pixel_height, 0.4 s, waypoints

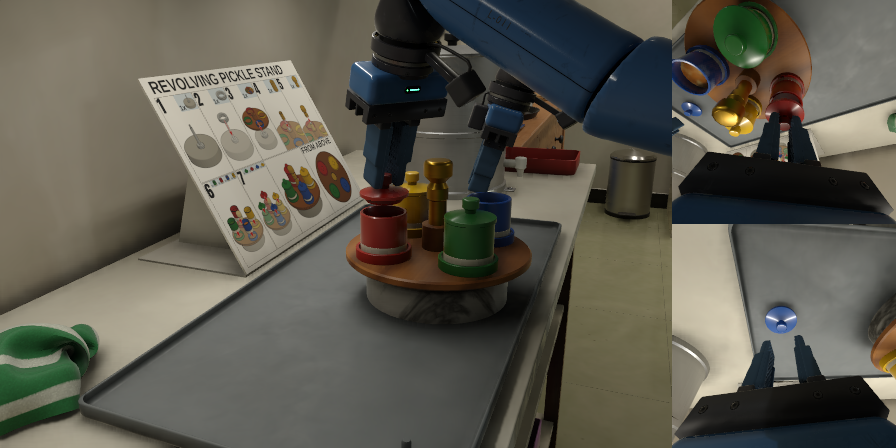R 217 237 942, -29 96 6, -21 0 -98, 30. L 50 157 680, -13 96 27, -89 0 -45, 16. Base. Camera 324, -1 30 95, 100 3 0

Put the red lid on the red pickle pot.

R477182085501500500500 L383172166500500500491 B501500500
